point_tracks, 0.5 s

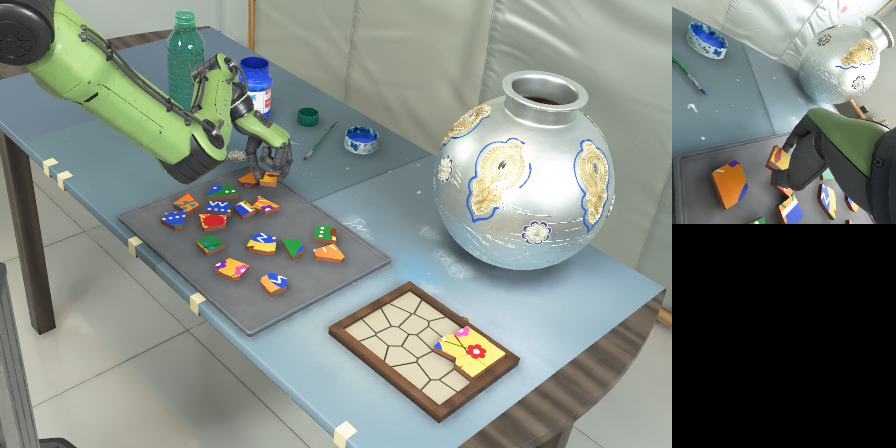R -131 -95 1631, -6 90 44, 99 11 -9, 17, tips 15 25 124, 15 68 125, 6 45 62, -10 43 56. Base. Camera 932, 8 -81 -58
0: (270.0, 116.7, 1.578)
1: (259.4, 173.8, 1.633)
2: (277.7, 175.8, 1.629)
3: (0.015, 0.025, 0.124)
4: (0.015, 0.068, 0.125)
5: (0.006, 0.045, 0.062)
6: (-0.010, 0.043, 0.056)
base: (0.000, 0.000, 0.000)

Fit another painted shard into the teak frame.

0: (270.4, 117.0, 1.578)
1: (263.6, 174.5, 1.632)
2: (274.3, 175.7, 1.630)
3: (0.016, 0.037, 0.122)
4: (0.017, 0.057, 0.123)
base: (0.000, 0.000, -0.157)
